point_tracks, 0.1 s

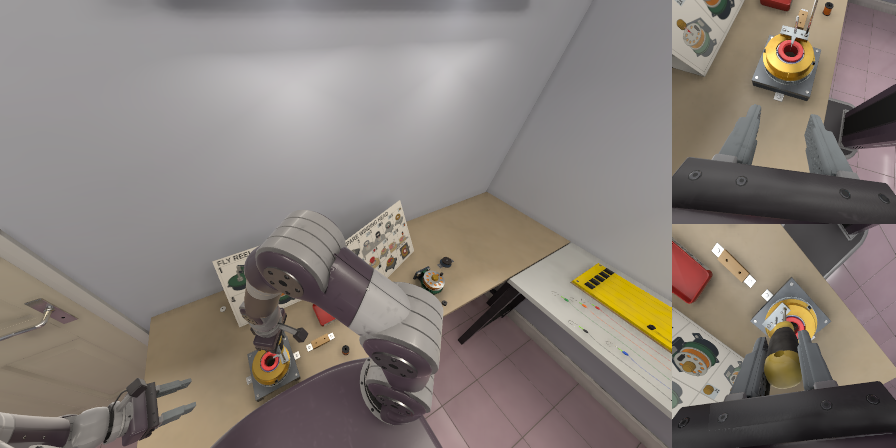R -165 336 635, -1 72 69, -14 68 -72, 32. L -392 451 588, 55 23 80, 56 61 -56, 50. Base. Camera 938, 0 -73 -69
0: (268.3, 323.9, 0.552)
1: (279.7, 331.9, 0.654)
2: (273.7, 351.4, 0.617)
10: (126.0, 415.8, 0.492)
11: (188.0, 409.4, 0.568)
12: (183.1, 381.5, 0.608)
base: (0.000, 0.000, 0.000)

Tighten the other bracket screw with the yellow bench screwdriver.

0: (268.9, 324.4, 0.555)
1: (278.4, 337.9, 0.645)
2: (276.1, 345.5, 0.631)
10: (126.1, 415.9, 0.492)
11: (188.1, 409.4, 0.568)
12: (183.2, 381.6, 0.607)
